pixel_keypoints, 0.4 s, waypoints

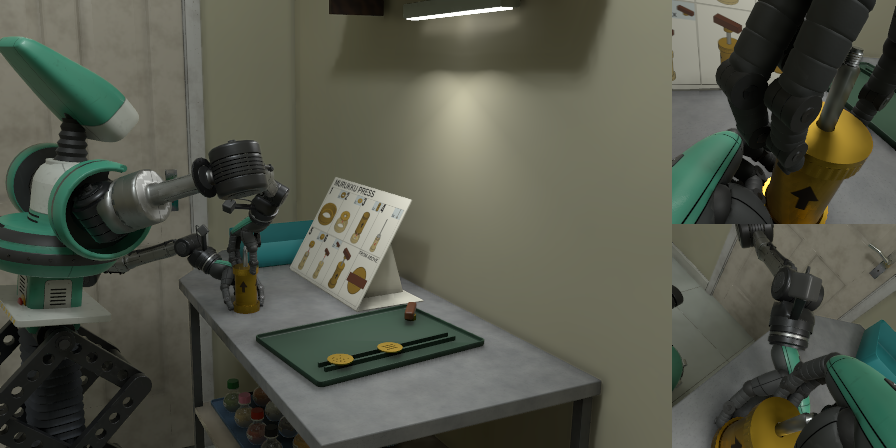R -221 100 1735, 0 98 20, -62 -16 77, 55, tips 15 9 124, 24 78 125, 7 79 125, -10 43 56, -22 41 51. L -220 194 1760, 28 81 -52, -92 8 -38, 39, tips 14 -9 124, 15 -82 125, 6 -45 63, -10 -43 56, -22 -42 51. Base. Camera 1424, 0 -98 -21

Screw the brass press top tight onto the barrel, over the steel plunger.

R408488499409565500408556500t501518498i499491499m500491498r500500500l500500500 L400556500401619502419615499t501476497i502524496m500500500r500500500l500500500 B500500500
